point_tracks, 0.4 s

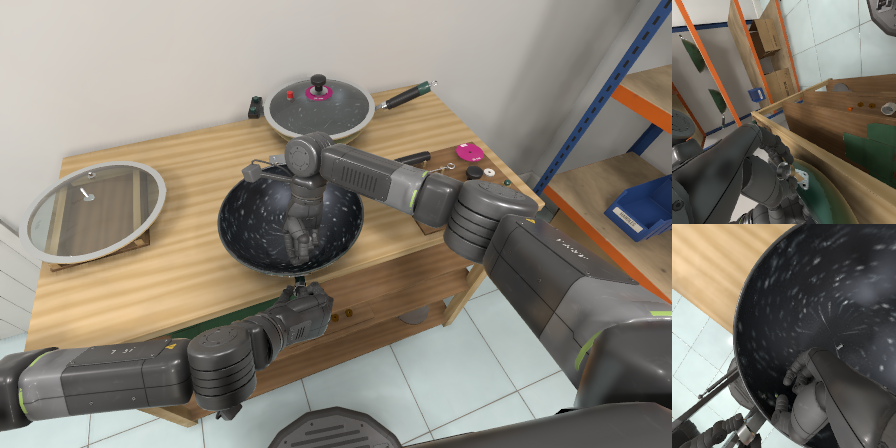R -73 85 650, 11 99 -8, -36 12 93, 7, tips 17 32 106, 18 63 108, 7 44 74, -10 40 66, -21 40 59. L -61 123 588, -14 -38 91, -95 -21 -23, 18, tips 15 -28 124, 24 -59 125, 6 -63 125, -10 -43 56, -22 -42 51. Base. Head -10 52. Camera 630, 0 -61 -79
0: (291.7, 206.0, 0.660)
1: (299.7, 266.3, 0.638)
2: (296.3, 266.2, 0.662)
3: (0.017, 0.032, 0.106)
4: (0.018, 0.063, 0.108)
5: (0.007, 0.044, 0.074)
6: (-0.010, 0.040, 0.066)
7: (-0.021, 0.040, 0.059)
10: (303.9, 340.2, 0.478)
11: (289.9, 290.7, 0.584)
12: (310.9, 294.2, 0.592)
13: (0.015, -0.028, 0.124)
14: (0.024, -0.059, 0.125)
15: (0.006, -0.063, 0.125)
16: (-0.010, -0.043, 0.056)
17: (-0.022, -0.042, 0.051)
base: (0.000, 0.000, 0.000)
head: (-0.174, 0.909)

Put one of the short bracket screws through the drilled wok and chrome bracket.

0: (287.4, 194.0, 0.660)
1: (302.2, 252.7, 0.660)
2: (295.5, 252.3, 0.681)
3: (0.017, 0.031, 0.106)
6: (-0.010, 0.041, 0.065)
7: (-0.021, 0.039, 0.060)
10: (303.8, 340.1, 0.478)
11: (294.0, 291.4, 0.585)
12: (306.8, 293.4, 0.591)
13: (0.015, -0.049, 0.117)
14: (0.023, -0.054, 0.123)
15: (0.005, -0.047, 0.117)
